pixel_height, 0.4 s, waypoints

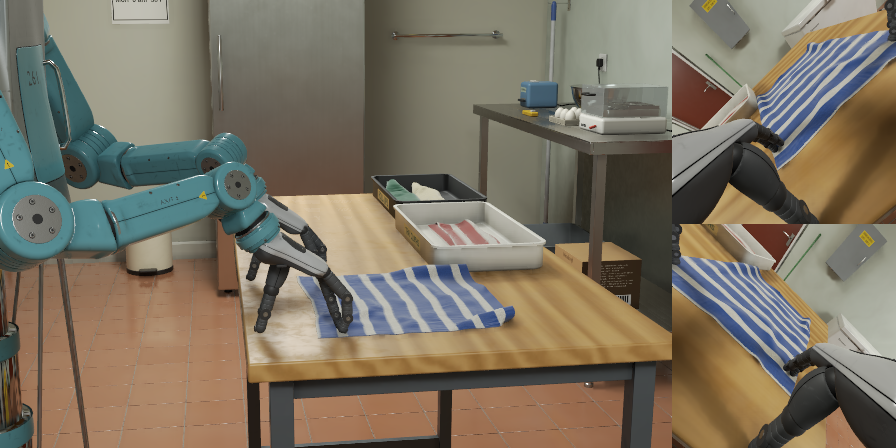R -53 421 1296, -1 100 0, 99 1 13, 96, tips 15 -11 123, 21 103 125, 5 105 125. L -89 421 1571, -2 100 0, -99 -2 -13, 96, tips 15 11 123, 21 -105 124, 4 -105 125. Base. Camera 437, 0 21 98, 100 1 0

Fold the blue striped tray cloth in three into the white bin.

R282324015500500501500t500501500i500501500m499497500 L269273015500500500500t500499501i500501500m501501501
